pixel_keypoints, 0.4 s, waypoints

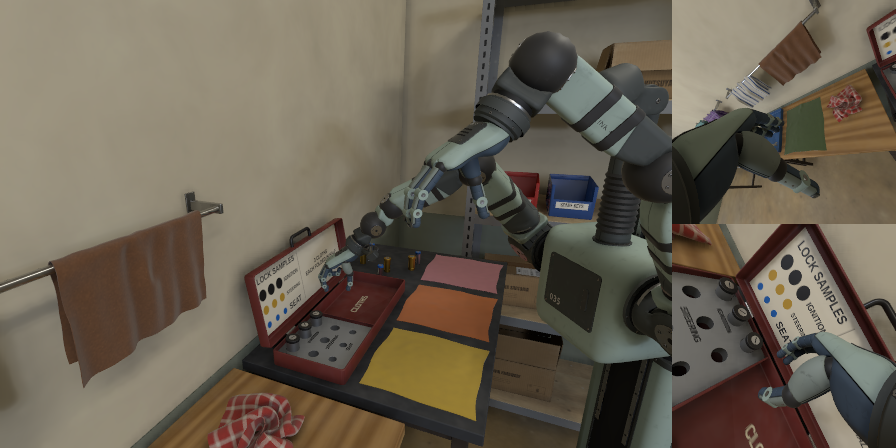R 3 173 1090, 1 95 31, -100 -1 6, 47, tips 13 10 105, 20 68 105, 5 69 106, -8 34 55. L 143 -13 507, 2 95 30, 99 -7 14, 81, tips 13 10 103, 18 -89 104, 3 -89 105, -11 -90 102. Base. Camera 616, -2 -95 -30

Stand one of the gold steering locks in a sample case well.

R525504614534560604516558615t500499500i500500500m500500500r500500499 L616339501645480501572487501 B500500500
